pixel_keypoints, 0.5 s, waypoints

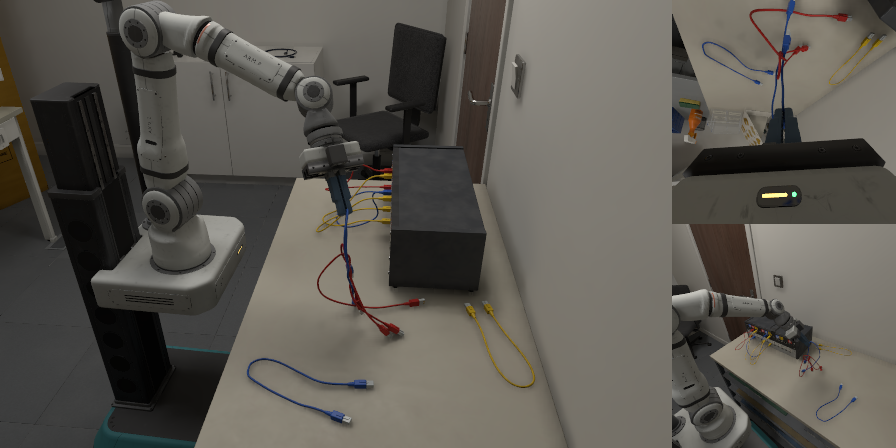R 15 -28 998, 25 96 -13, 92 -20 32, 2. Base. Camera 745, -1 -86 -51

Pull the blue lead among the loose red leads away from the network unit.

R491386501503476502511473500
